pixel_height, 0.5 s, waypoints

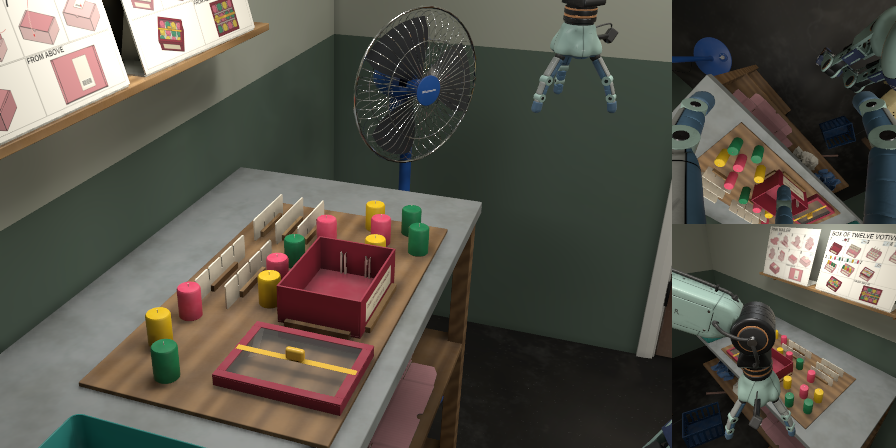R 454 455 1496, 0 100 0, 0 0 -100, 142, tips 0 -82 147, 71 41 147, -71 41 147. Base. Camera 776, 0 44 90, 100 0 0

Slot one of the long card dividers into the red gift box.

R560108311500511500480t500514499i489494499m511494499
